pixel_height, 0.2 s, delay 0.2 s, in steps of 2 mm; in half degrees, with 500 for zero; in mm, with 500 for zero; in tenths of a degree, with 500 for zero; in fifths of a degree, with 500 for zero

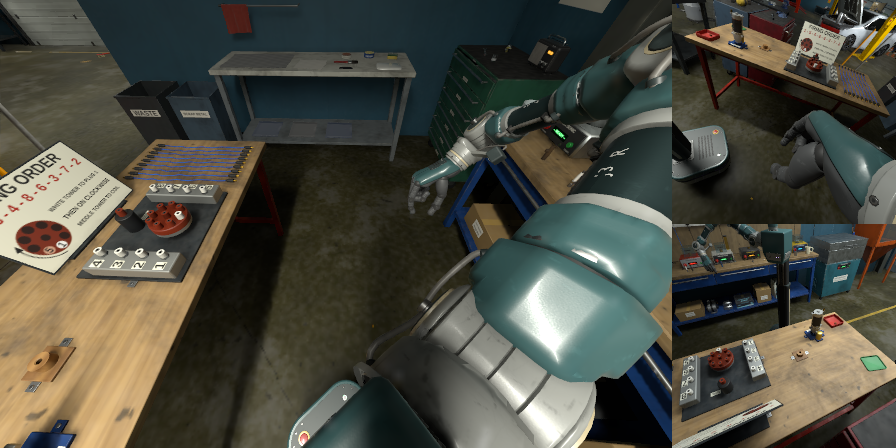R 230 439 414, -3 94 -34, -99 0 11, 18, tips 15 24 124, 15 70 126, 7 44 74, -10 40 66, -22 39 60. Base. Head -38 50. Camera 1539, 0 77 64, 100 0 0

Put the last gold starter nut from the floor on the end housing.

R417219530500500500499t500501500i500500500m500500499r500500499l500500500 B500500500 E501500
